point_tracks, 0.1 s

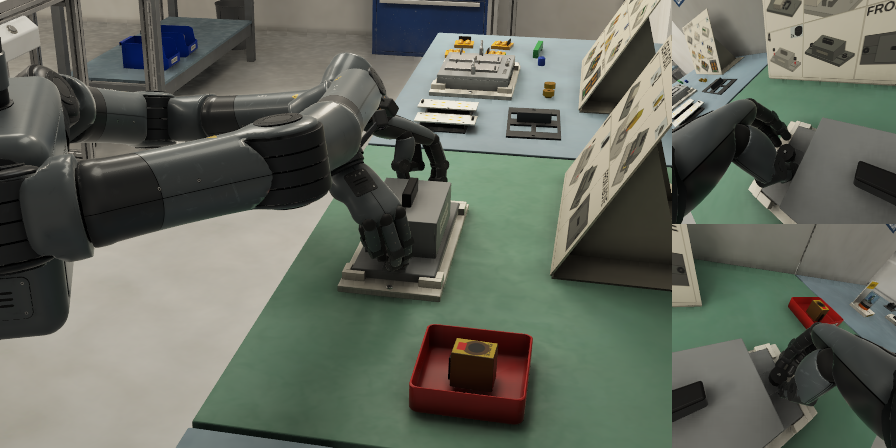R 79 42 1442, 23 84 49, 43 36 -83, 13, tips 8 32 122, 25 62 125, 6 61 124, -13 41 64. L 140 -57 1662, 16 96 21, -79 26 -56, 35, tips 17 -21 124, 26 -72 125, 6 -72 125, -13 -40 67. Base. Camera 666, -1 -92 -40
0: (373.7, 179.3, 1.384)
1: (386.0, 248.8, 1.456)
2: (397.1, 257.8, 1.428)
3: (0.008, 0.032, 0.122)
4: (0.025, 0.062, 0.125)
5: (0.006, 0.061, 0.124)
6: (-0.013, 0.041, 0.064)
10: (410.6, 114.5, 1.637)
11: (408.9, 191.6, 1.647)
12: (433.8, 183.6, 1.678)
13: (0.017, -0.021, 0.124)
14: (0.026, -0.072, 0.125)
15: (0.006, -0.072, 0.125)
16: (-0.013, -0.040, 0.067)
base: (0.000, 0.000, 0.000)

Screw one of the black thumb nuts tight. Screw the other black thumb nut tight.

0: (377.3, 180.2, 1.386)
1: (391.6, 250.9, 1.453)
2: (398.4, 256.4, 1.437)
3: (0.017, 0.038, 0.122)
4: (0.025, 0.058, 0.124)
5: (0.006, 0.060, 0.124)
6: (-0.013, 0.041, 0.061)
10: (412.0, 115.5, 1.638)
11: (409.6, 192.5, 1.648)
12: (434.8, 184.6, 1.679)
15: (0.006, -0.072, 0.124)
